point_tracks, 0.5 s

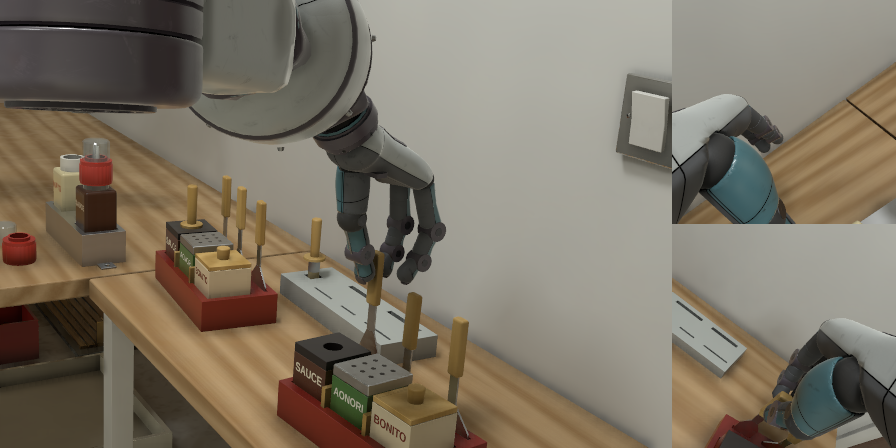R 45 44 1062, -5 95 31, 79 -15 59, 10, tips 30 48 154, 31 74 154, 6 83 154. L -370 -243 1606, -7 96 29, -90 7 -43, 119, tips 21 14 152, 30 -130 154, 6 -130 154. Base. Camera 516, 7 -96 -29
0: (385.0, 153.9, 1.025)
1: (366.8, 267.0, 1.053)
2: (388.7, 262.0, 1.071)
3: (0.030, 0.048, 0.154)
4: (0.031, 0.074, 0.154)
5: (0.006, 0.083, 0.154)
10: (102.9, -6.3, 1.571)
11: (58.4, 70.6, 1.575)
12: (145.5, 70.5, 1.636)
13: (0.021, 0.014, 0.152)
14: (0.030, -0.130, 0.154)
15: (0.006, -0.130, 0.154)
base: (0.000, 0.000, 0.000)

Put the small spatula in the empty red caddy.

0: (382.9, 169.4, 1.031)
1: (368.5, 280.5, 1.062)
2: (383.3, 277.2, 1.074)
3: (0.031, 0.059, 0.150)
4: (0.030, 0.067, 0.152)
10: (102.8, -6.4, 1.571)
11: (58.3, 70.5, 1.575)
12: (145.4, 70.4, 1.636)
